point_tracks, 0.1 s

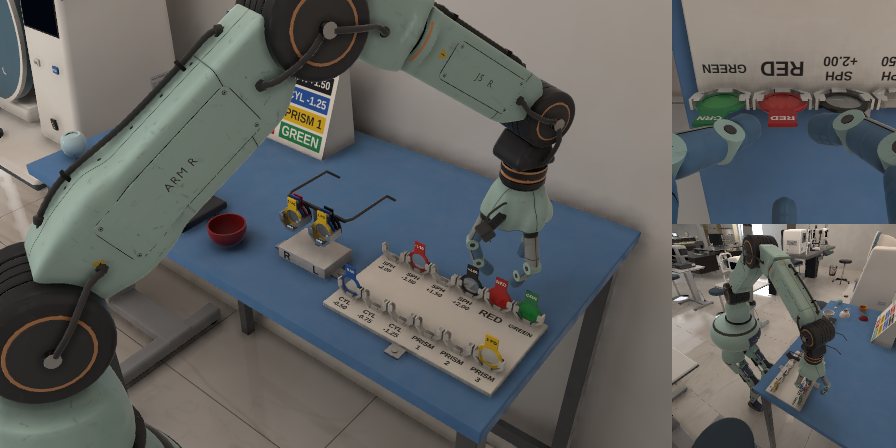R 248 64 980, 1 82 58, -35 -54 77, 53, tips 0 -25 147, 22 12 147, -47 27 147. Base. Camera 688, -2 -82 -57
0: (517.5, 197.5, 0.911)
1: (519.6, 282.0, 0.952)
2: (492.3, 252.4, 1.008)
3: (0.000, -0.025, 0.147)
4: (0.022, 0.012, 0.147)
5: (-0.047, 0.027, 0.147)
base: (0.000, 0.000, 0.000)

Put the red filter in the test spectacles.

0: (516.2, 204.7, 0.918)
1: (518.7, 288.2, 0.959)
2: (491.8, 258.7, 1.015)
4: (0.022, 0.013, 0.147)
